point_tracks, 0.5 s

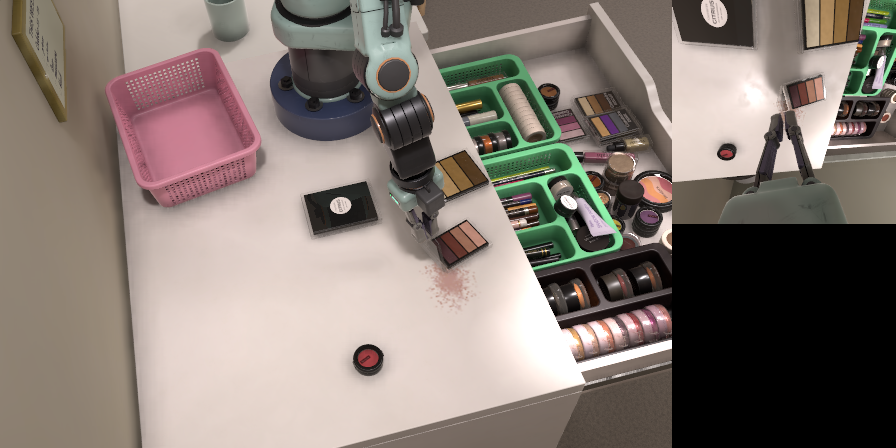R 103 3 873, 20 51 84, 83 -55 13, 4. Camera 799, -8 -58 -81
0: (411.4, 167.1, 0.773)
1: (415.1, 231.6, 0.871)
2: (431.7, 220.3, 0.875)

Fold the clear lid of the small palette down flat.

0: (451.8, 144.0, 0.783)
1: (431.8, 220.0, 0.874)
2: (445.6, 213.1, 0.880)
